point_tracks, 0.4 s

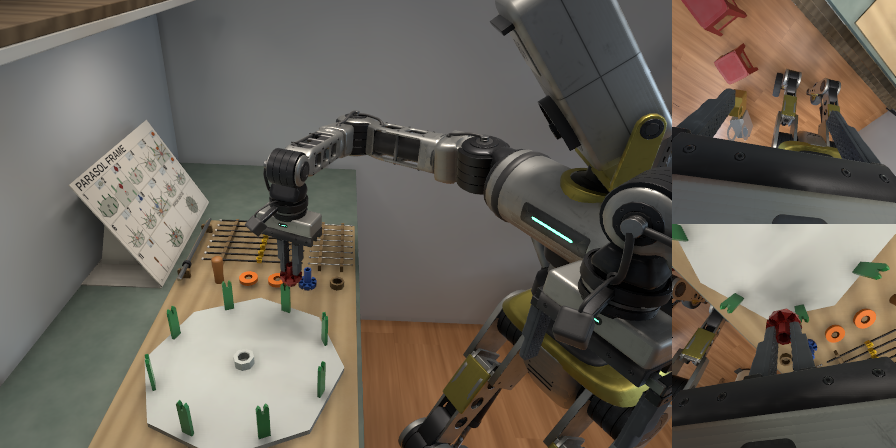R -88 82 893, -2 85 52, -91 -23 33, 16. L 245 169 470, -3 86 52, -43 -48 77, 110. Base. Camera 701, 3 -86 -52
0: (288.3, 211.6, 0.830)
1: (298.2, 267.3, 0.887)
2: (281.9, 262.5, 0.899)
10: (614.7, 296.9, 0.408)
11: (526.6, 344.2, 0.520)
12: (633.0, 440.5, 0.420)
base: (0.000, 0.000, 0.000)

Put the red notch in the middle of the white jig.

0: (247.4, 238.1, 0.758)
1: (258.6, 296.5, 0.815)
2: (245.3, 292.0, 0.824)
10: (614.8, 297.2, 0.408)
11: (526.6, 344.4, 0.520)
12: (633.0, 440.8, 0.420)
